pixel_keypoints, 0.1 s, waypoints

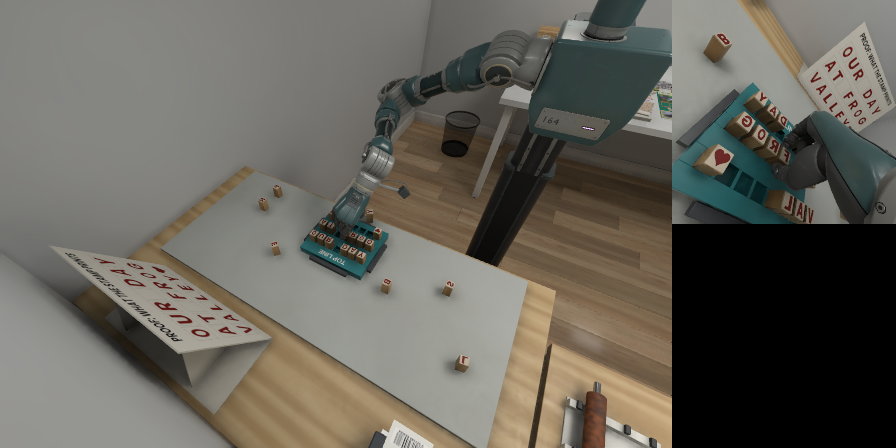R 31 25 913, -19 60 77, -52 60 -60, 9, tips 15 31 124, 15 65 125, 6 45 63, -10 43 56, -22 42 51. Base. Camera 1572, -4 -67 -74

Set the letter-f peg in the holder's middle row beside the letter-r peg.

R519469491513502497506516487t500488500i500510500m500500505r500499504l500499504 B500500500
